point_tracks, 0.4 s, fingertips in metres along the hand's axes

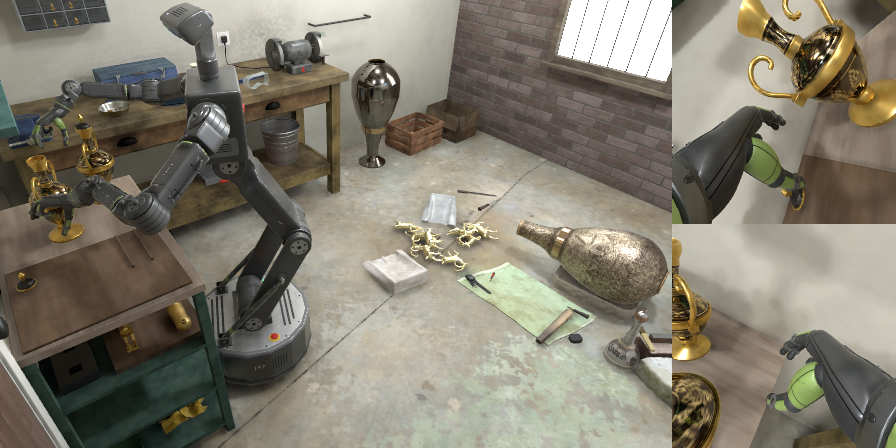R -1076 -304 1764, 6 96 27, -77 22 -60, 65, tips 15 7 124, 24 86 125, 6 87 125, -10 40 67, -21 39 60. L -898 0 1459, -48 83 28, 87 50 2, 88, tips 15 3 124, 23 -100 125, 6 -100 125, -10 -40 66, -21 -39 59. Base. Camera 1785, 0 -82 -58
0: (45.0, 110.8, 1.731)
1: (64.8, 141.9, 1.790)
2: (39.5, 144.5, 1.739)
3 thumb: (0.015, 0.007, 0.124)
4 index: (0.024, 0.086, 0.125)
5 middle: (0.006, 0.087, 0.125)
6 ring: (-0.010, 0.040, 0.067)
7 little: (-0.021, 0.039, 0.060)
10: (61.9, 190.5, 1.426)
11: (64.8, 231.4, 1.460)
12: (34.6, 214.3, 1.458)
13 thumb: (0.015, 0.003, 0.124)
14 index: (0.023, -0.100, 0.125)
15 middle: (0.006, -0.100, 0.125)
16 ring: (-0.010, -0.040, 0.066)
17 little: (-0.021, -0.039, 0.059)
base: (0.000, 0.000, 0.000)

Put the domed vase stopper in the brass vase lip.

0: (45.0, 110.8, 1.732)
1: (64.8, 141.9, 1.790)
2: (39.4, 144.5, 1.738)
7 little: (-0.021, 0.039, 0.059)
10: (48.8, 195.5, 1.395)
11: (52.3, 234.0, 1.437)
12: (31.5, 224.8, 1.436)
13 thumb: (0.015, -0.020, 0.125)
14 index: (0.023, -0.080, 0.126)
15 middle: (0.006, -0.081, 0.125)
